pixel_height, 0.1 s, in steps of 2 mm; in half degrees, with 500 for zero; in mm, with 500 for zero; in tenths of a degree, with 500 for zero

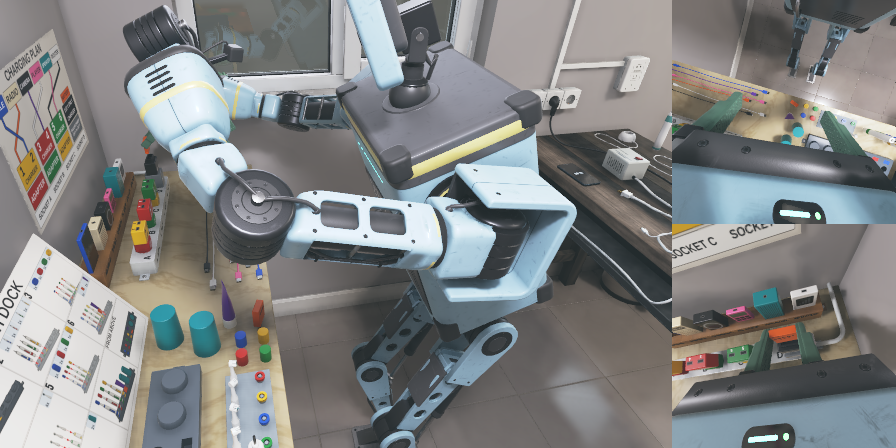R -550 586 1239, -68 71 -16, -22 1 98, 33. L -177 349 735, 36 90 26, 29 16 -94, 110. Base. Camera 1580, 1 58 82, 100 -2 0

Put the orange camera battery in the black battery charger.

R146141495500500500490 L231143615 B500500500
